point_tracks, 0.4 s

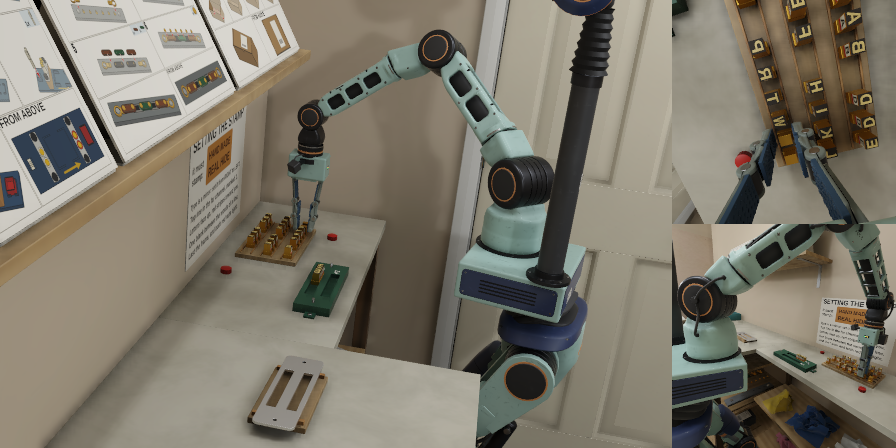R -82 -5 2299, -10 93 34, -98 -15 15, 24. Base. Camera 1665, 10 -93 -35
0: (307.0, 176.1, 2.258)
1: (311.3, 222.3, 2.296)
2: (294.5, 219.7, 2.303)
base: (0.000, 0.000, 0.000)

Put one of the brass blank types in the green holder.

0: (307.1, 176.2, 2.257)
1: (308.8, 222.0, 2.297)
2: (296.9, 220.0, 2.302)
